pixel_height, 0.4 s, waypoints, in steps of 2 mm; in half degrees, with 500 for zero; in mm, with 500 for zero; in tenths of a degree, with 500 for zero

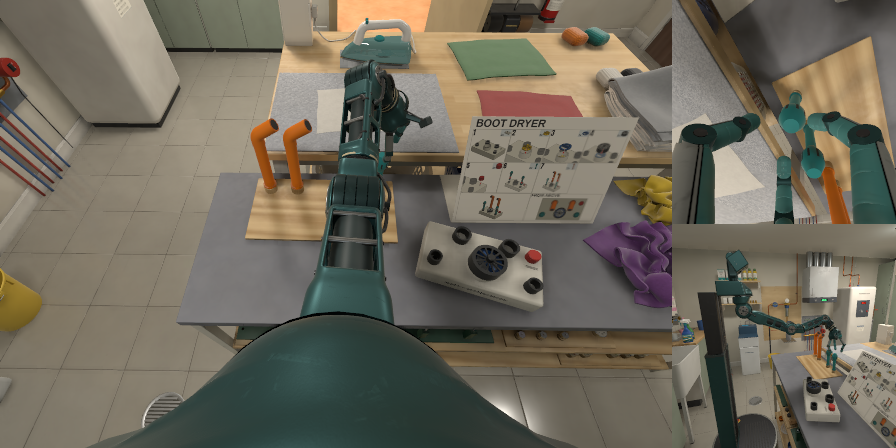R 129 559 616, 6 99 12, -83 12 -54, 62, tips 0 -39 152, 34 20 153, -34 20 153. Base. Camera 1554, 0 84 55, 100 0 0

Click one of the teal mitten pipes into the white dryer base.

R381155481500508500493t500503499i496498500m505497499
